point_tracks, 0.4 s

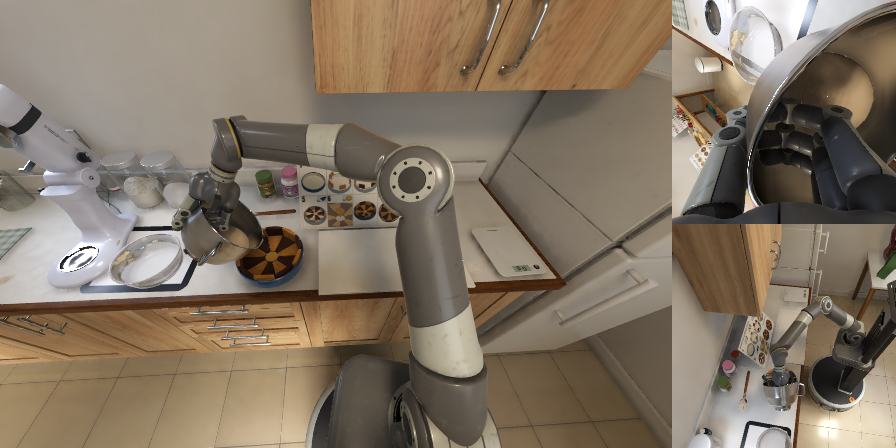R -372 4 627, -54 69 48, 78 20 60, 8, tips 0 -55 187, 30 -20 137, 0 -24 133, -30 -17 137. Base. Head 11 47. Camera 694, 0 -68 -73
0: (213.8, 191.8, 0.570)
1: (195.8, 223.4, 0.619)
2: (207.2, 225.4, 0.635)
3: (0.000, -0.055, 0.187)
4: (0.030, -0.020, 0.137)
5: (0.000, -0.024, 0.133)
6: (-0.030, -0.017, 0.137)
base: (0.000, 0.000, 0.000)
head: (0.186, 0.822)

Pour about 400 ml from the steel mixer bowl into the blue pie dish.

0: (213.9, 190.8, 0.566)
1: (197.7, 223.0, 0.618)
2: (205.8, 224.4, 0.629)
3: (0.000, -0.037, 0.188)
4: (0.030, -0.026, 0.127)
5: (0.000, -0.025, 0.129)
6: (-0.030, -0.024, 0.132)
head: (0.184, 0.821)
